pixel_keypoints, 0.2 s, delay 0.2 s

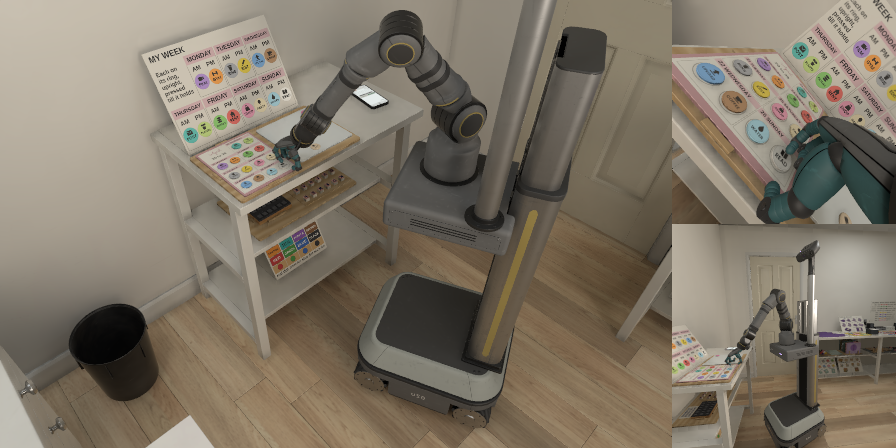R -136 -162 1428, 1 73 68, -74 -45 49, 24, tips 14 13 91, 13 64 91, 5 36 58. Base. Camera 877, -1 -73 -68

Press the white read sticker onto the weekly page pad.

R450364501460424500447413503t499500500i500502499m500500504 B500500500
